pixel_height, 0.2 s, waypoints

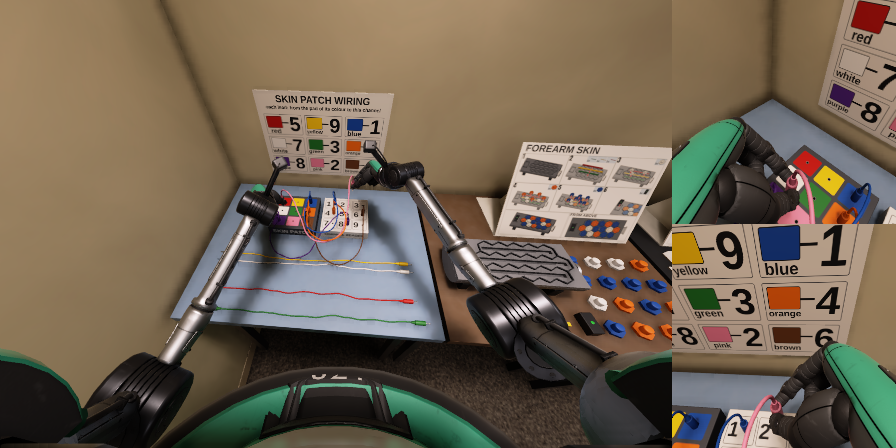R 59 466 557, -62 77 17, 27 1 96, 0, tips 13 36 124, 16 57 125, 7 45 63, -10 43 56, -22 42 51. L -164 465 481, 36 77 53, 82 0 -57, 0, tips 13 -36 125, 16 -58 126, 7 -44 65, -10 -43 57, -22 -41 52. Base. Head 0 49. Camera 617, 0 77 64, 100 0 0

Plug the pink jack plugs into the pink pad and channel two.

R351190106501501500500t503513495i502488495m500500500r500500500l500500500 L287207109500500500500t502488496i502511496m500499499r500500500l500499500 B500500500
